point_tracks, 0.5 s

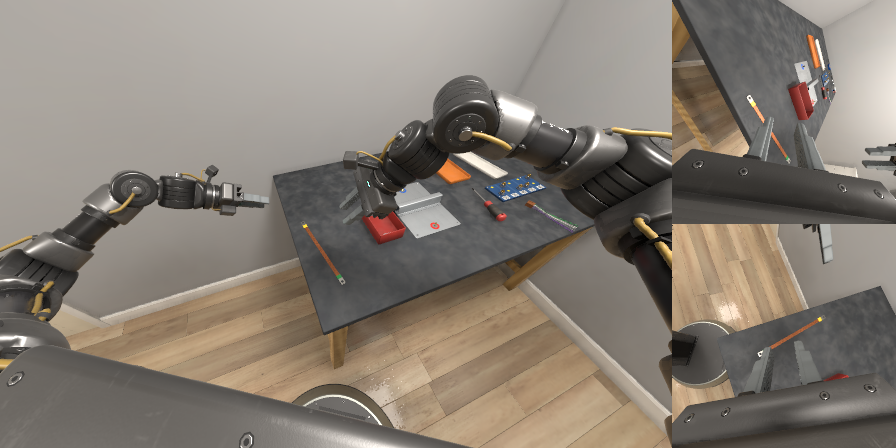R 27 -26 522, -53 46 71, -18 -88 43, 30. L -220 -64 670, 79 6 61, 61 -23 -76, 30. Base. Camera 626, 0 -68 -74
0: (381.3, 181.3, 0.436)
1: (348.6, 221.1, 0.511)
2: (344.2, 202.7, 0.533)
10: (216.8, 196.3, 0.596)
11: (264.5, 198.9, 0.651)
12: (258.5, 203.9, 0.689)
base: (0.000, 0.000, 0.000)

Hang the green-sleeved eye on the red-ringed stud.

0: (365.9, 196.5, 0.462)
1: (339.6, 236.1, 0.532)
2: (340.7, 220.3, 0.564)
10: (233.0, 192.0, 0.614)
11: (276.8, 198.8, 0.680)
12: (268.4, 205.8, 0.711)
